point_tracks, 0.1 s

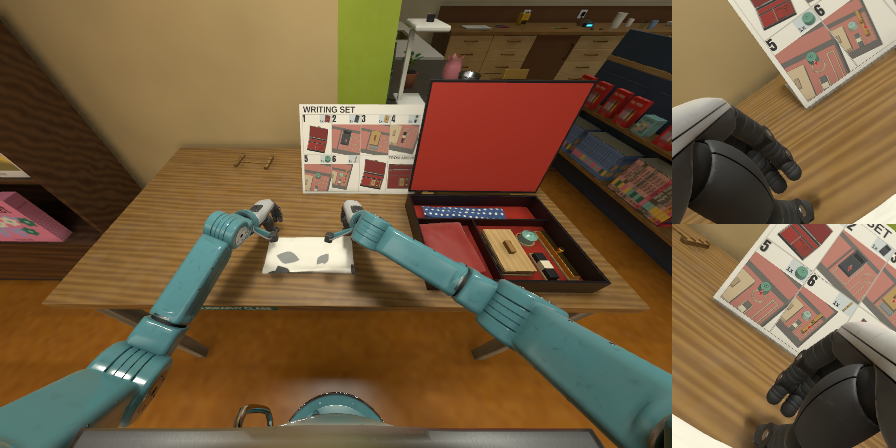R 28 1 692, -17 42 89, 1 -90 43, 18, tips 15 30 124, 21 64 125, 4 64 126. L -182 0 692, 18 42 89, -1 90 -43, 18, tips 15 -30 124, 21 -64 126, 4 -63 125. Base. Head 0 49. Camera 1363, 0 -66 -75
0: (353.5, 204.2, 0.585)
1: (344.1, 229.2, 0.683)
2: (344.0, 217.9, 0.700)
3: (0.015, 0.030, 0.124)
4: (0.021, 0.064, 0.125)
5: (0.004, 0.064, 0.126)
10: (257.4, 203.5, 0.586)
11: (275.4, 228.5, 0.684)
12: (276.9, 217.4, 0.700)
13: (0.015, -0.030, 0.124)
14: (0.021, -0.064, 0.126)
15: (0.004, -0.063, 0.125)
base: (0.000, 0.000, 0.000)
head: (0.001, 0.849)

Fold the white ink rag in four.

0: (353.4, 205.0, 0.579)
1: (343.9, 230.2, 0.678)
2: (343.7, 216.9, 0.697)
3: (0.015, 0.025, 0.124)
4: (0.021, 0.069, 0.125)
5: (0.004, 0.068, 0.126)
10: (257.0, 204.6, 0.580)
11: (275.3, 229.6, 0.679)
12: (277.0, 216.2, 0.697)
13: (0.015, -0.024, 0.124)
14: (0.021, -0.069, 0.126)
15: (0.004, -0.068, 0.125)
